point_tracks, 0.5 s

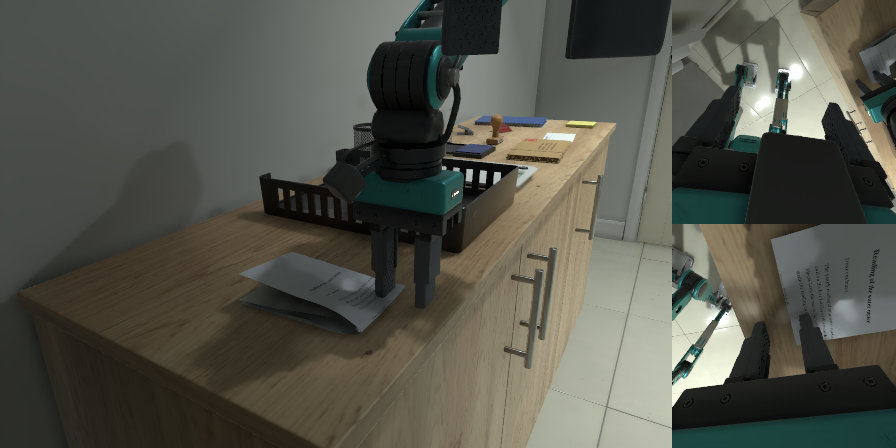R 71 65 507, 3 94 34, -83 -17 53, 34. L 79 -82 203, 3 94 34, -19 -33 93, 94. Camera 987, -3 -94 -34
0: (406.3, 173.2, 0.465)
1: (428.3, 292.5, 0.492)
2: (380.8, 280.0, 0.521)
10: (562.3, -366.5, 0.162)
11: (465.9, 29.6, 0.255)
12: (628.1, 15.9, 0.150)

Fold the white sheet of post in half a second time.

0: (406.1, 186.9, 0.470)
1: (428.0, 304.4, 0.496)
2: (380.9, 291.3, 0.526)
10: (562.1, -366.3, 0.162)
11: (465.7, 29.7, 0.255)
12: (627.6, 16.0, 0.150)
